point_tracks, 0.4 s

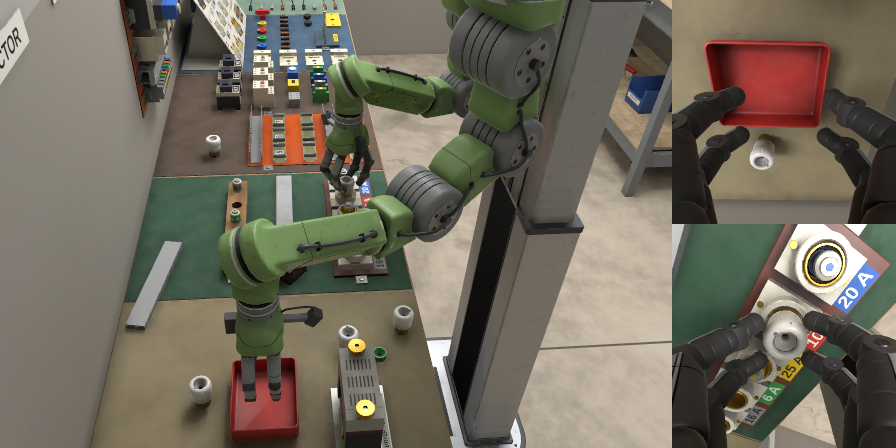R 24 -99 1435, -2 76 65, 79 -39 47, 30, tips 18 -23 147, 18 23 147, -18 22 147, -18 -23 146. L -112 231 988, -2 77 64, 8 64 -76, 61, tips 19 38 147, 18 -38 147, -18 -38 146, -18 38 147. Base. Camera 927, 2 -77 -64
0: (347.0, 133.9, 1.358)
1: (336.8, 183.2, 1.423)
2: (354.1, 175.4, 1.447)
3: (0.018, -0.023, 0.147)
4: (0.018, 0.023, 0.147)
5: (-0.018, 0.022, 0.147)
6: (-0.018, -0.023, 0.146)
10: (258.5, 320.1, 0.911)
11: (262.5, 393.6, 0.958)
12: (263.0, 351.1, 1.019)
13: (0.019, 0.038, 0.147)
14: (0.018, -0.038, 0.147)
15: (-0.018, -0.038, 0.146)
16: (-0.018, 0.038, 0.147)
base: (0.000, 0.000, 0.000)

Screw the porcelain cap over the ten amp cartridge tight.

0: (347.4, 134.5, 1.359)
1: (344.8, 183.0, 1.427)
2: (346.3, 176.7, 1.446)
3: (0.018, -0.015, 0.147)
4: (0.018, 0.017, 0.147)
5: (-0.018, 0.016, 0.147)
6: (-0.018, -0.016, 0.146)
10: (258.6, 320.1, 0.912)
11: (262.6, 393.5, 0.958)
12: (263.1, 350.9, 1.020)
15: (-0.018, -0.038, 0.147)
